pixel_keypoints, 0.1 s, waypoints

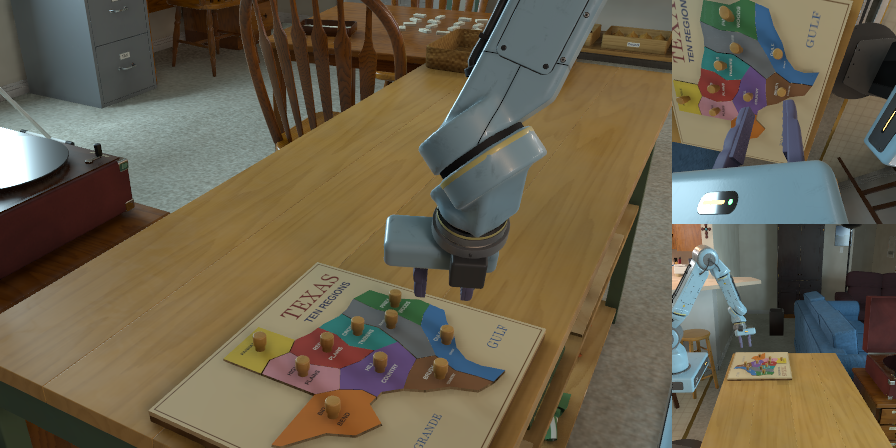R 127 65 720, 5 64 76, 99 6 -12, 35. Base. Camera 530, 0 -88 -47

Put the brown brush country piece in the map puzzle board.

R634454488580568493666577487 B500500500
